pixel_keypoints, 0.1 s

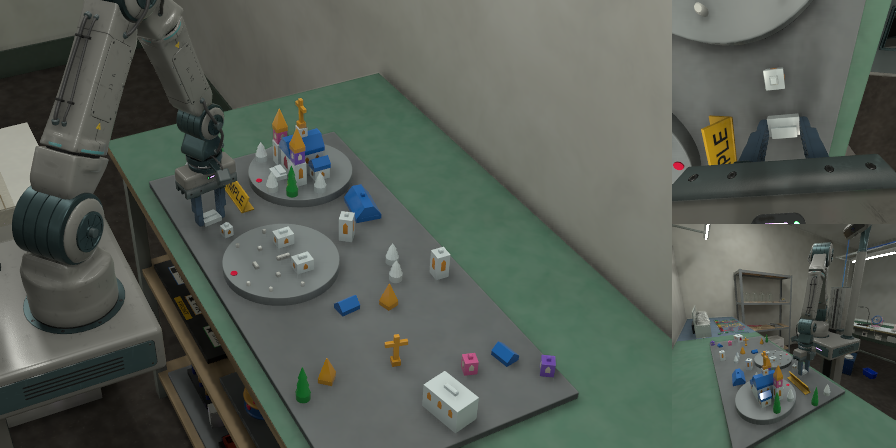R -250 -18 2004, 0 79 61, -82 35 -46, 37. Base. Camera 2052, 0 -79 -61

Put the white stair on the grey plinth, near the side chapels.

R369406497384474496363487498 B500500500
